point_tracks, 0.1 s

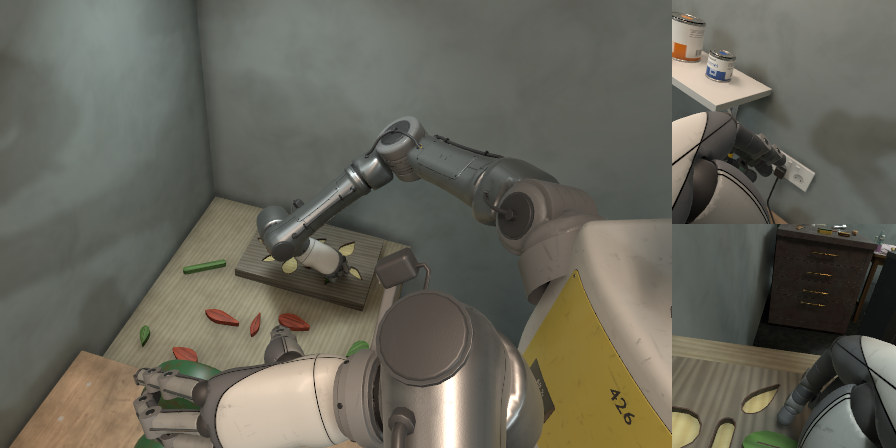R -5 115 1321, 15 40 91, 87 38 -31, 25, tips 13 20 134, 17 76 136, 7 46 71, -11 45 65. L -104 118 460, -48 -6 88, 84 -32 44, 104, tips 9 10 133, 25 -112 135, 6 -113 135, -11 -113 131. Camera 1039, 9 -72 -69
0: (325.3, 251.6, 1.213)
1: (325.3, 264.4, 1.328)
2: (340.7, 271.6, 1.314)
3: (0.013, 0.020, 0.134)
4: (0.017, 0.076, 0.136)
5: (0.007, 0.046, 0.071)
6: (-0.011, 0.045, 0.065)
10: (266.3, 405.7, 0.354)
11: (279.5, 327.2, 0.486)
12: (147.8, 387.7, 0.433)
13: (0.009, 0.010, 0.133)
14: (0.025, -0.112, 0.135)
15: (0.006, -0.113, 0.135)
16: (-0.011, -0.113, 0.131)

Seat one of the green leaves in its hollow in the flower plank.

0: (325.2, 247.9, 1.203)
1: (325.0, 261.1, 1.319)
2: (341.1, 268.5, 1.304)
3: (0.014, 0.020, 0.134)
5: (0.007, 0.047, 0.078)
6: (-0.011, 0.044, 0.070)
10: (266.5, 405.6, 0.354)
11: (279.6, 327.0, 0.487)
12: (148.0, 387.5, 0.433)
